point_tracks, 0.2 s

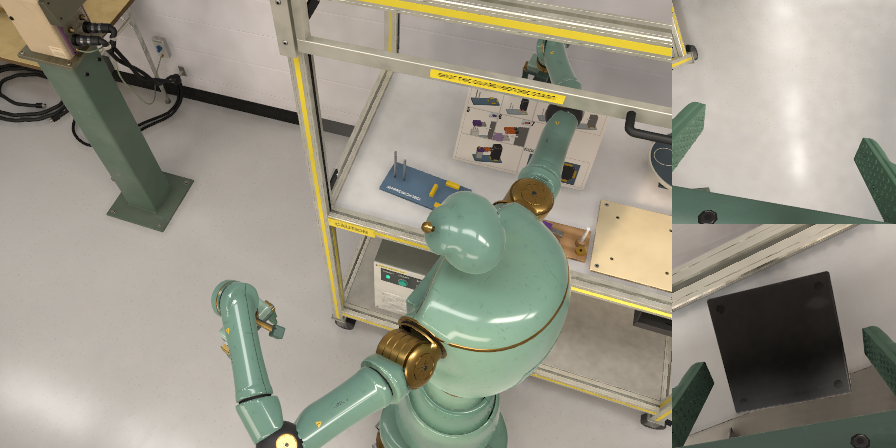R 673 -451 1900, 21 31 93, 85 41 -33, 110. L -185 263 1331, 7 54 84, -64 67 -38, 110. Base. Camera 1539, -7 -54 -84
0: (546.7, 63.5, 1.789)
1: (523.0, 77.6, 1.921)
2: (561.6, 90.9, 1.878)
10: (243.0, 317.5, 1.230)
11: (233.6, 360.2, 1.307)
12: (272.9, 317.6, 1.356)
base: (0.000, 0.000, 0.000)

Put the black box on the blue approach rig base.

0: (545.4, 67.8, 1.803)
1: (521.9, 81.5, 1.936)
2: (560.2, 94.7, 1.893)
10: (243.0, 317.5, 1.231)
11: (233.6, 360.2, 1.307)
12: (272.9, 317.6, 1.356)
